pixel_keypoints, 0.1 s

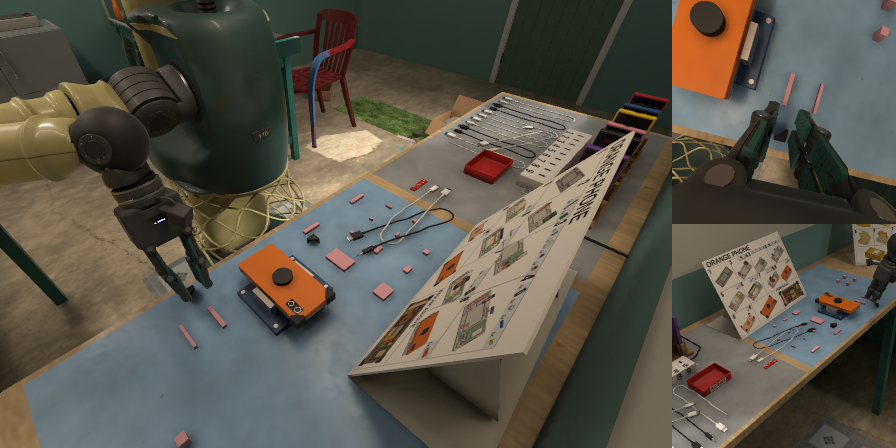R -237 91 542, 23 86 46, -71 47 -52, 24. Base. Camera 480, -1 -74 -67

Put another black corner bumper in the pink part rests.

R336487445381572467355596466 B500500500
